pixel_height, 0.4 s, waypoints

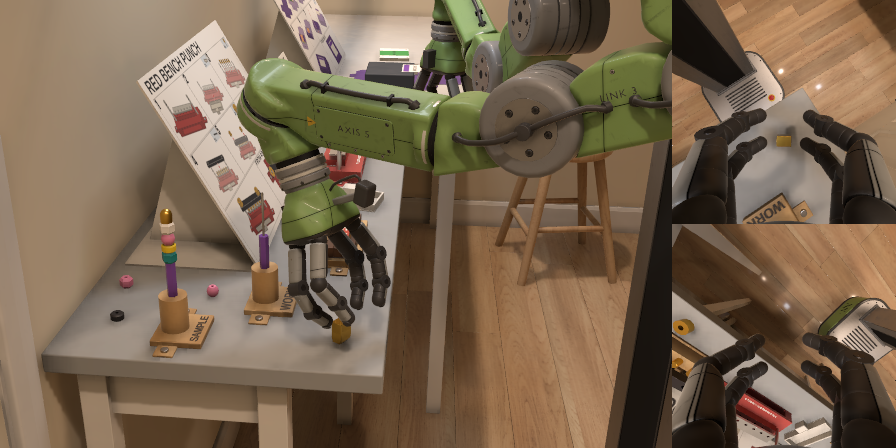R 201 465 1535, 0 100 0, 62 0 -79, 41, tips 18 -28 147, 18 29 147, -18 28 147, -18 -28 146. L 20 490 873, 34 90 -28, -64 0 -77, 40, tips 18 28 146, 18 -28 147, -18 -28 147, -18 28 147. Base. Camera 542, 0 40 91, 100 0 0

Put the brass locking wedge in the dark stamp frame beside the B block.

R442118076500500500499t500500500i500500500m500500500r500499500 L349316037501499501479t500488497i500518495m500518495r500482495 B500500500
